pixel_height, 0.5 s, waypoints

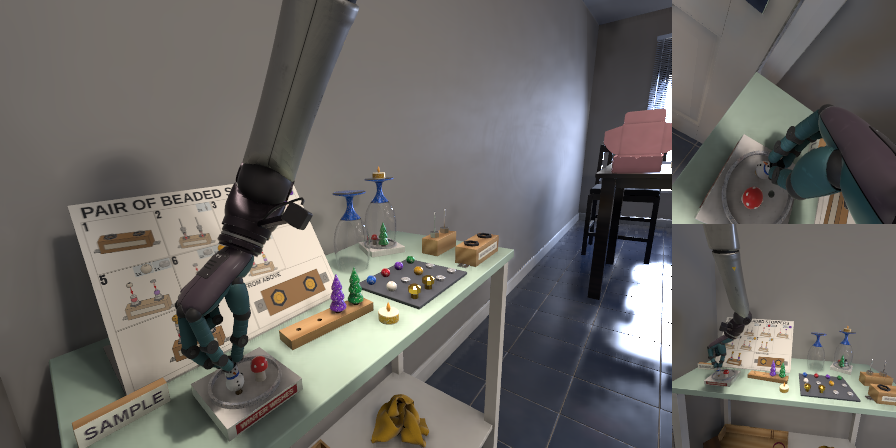R -156 248 356, 8 100 0, -71 6 -70, 3, tips 16 37 125, 24 53 126, 7 56 126, -10 42 58, -21 41 53. Camera 321, -2 23 97, 100 7 0

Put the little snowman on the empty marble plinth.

R236360064501500518497t499508497i499497498m500495498r500500500l500500500
